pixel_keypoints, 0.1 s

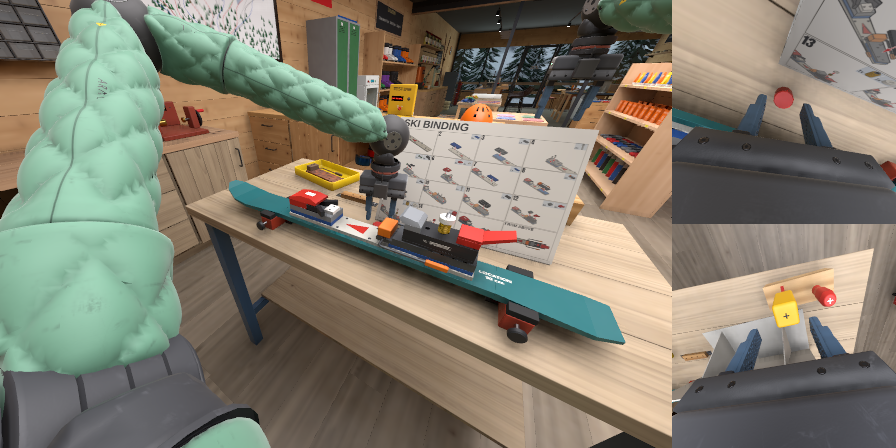R 568 -281 573, 1 83 55, 87 27 -41, 68. L 118 -20 611, 1 83 55, 94 18 -28, 48. Base. Camera 1222, 0 -83 -55

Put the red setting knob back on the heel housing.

R748248502 L546437523553500522529494519 B500500500
